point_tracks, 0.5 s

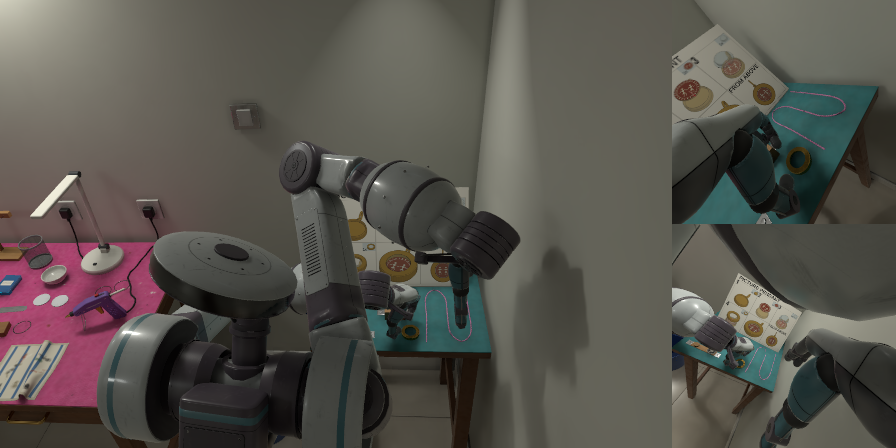R 252 138 1049, 7 79 60, 19 -60 77, 119, tips 21 -14 152, 30 130 154, 6 130 155. L 185 277 1448, 7 79 61, -56 54 -63, 30, tips 24 -23 135, 25 -93 136, 8 -54 93. Base. Camera 1145, -8 -79 -60
0: (465.1, 245.9, 0.977)
1: (460.2, 317.5, 0.996)
2: (460.8, 268.5, 1.103)
3: (0.021, -0.014, 0.152)
4: (0.030, 0.130, 0.154)
5: (0.006, 0.130, 0.155)
10: (402.2, 292.3, 1.375)
11: (397.5, 329.0, 1.433)
12: (406.2, 316.9, 1.464)
13: (0.024, -0.023, 0.135)
14: (0.025, -0.093, 0.136)
15: (0.008, -0.054, 0.093)
base: (0.000, 0.000, 0.000)

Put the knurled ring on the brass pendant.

0: (465.1, 245.9, 0.977)
1: (460.2, 317.6, 0.996)
2: (460.9, 268.5, 1.103)
10: (409.3, 300.0, 1.386)
11: (404.2, 336.1, 1.444)
12: (412.8, 324.0, 1.476)
13: (0.024, -0.023, 0.134)
